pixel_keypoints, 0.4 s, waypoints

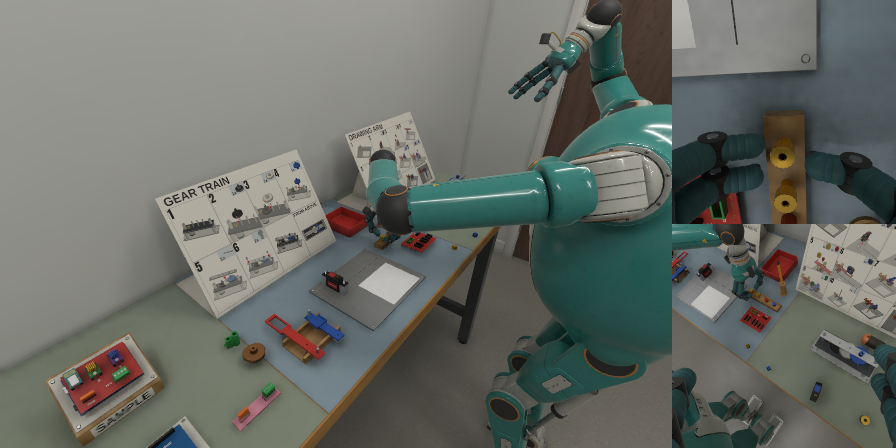R 527 -358 945, -61 70 37, 6 -43 90, 126, tips 0 -75 146, 12 74 147, -12 74 147. L 143 43 1031, 7 89 46, -68 -29 67, 26, tips 0 22 129, 12 -21 131, -12 -21 131. Base. Camera 589, -2 -86 -51

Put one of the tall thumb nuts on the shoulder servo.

L546465500541517496550522504t500494500i500507500m500507500 B500500500
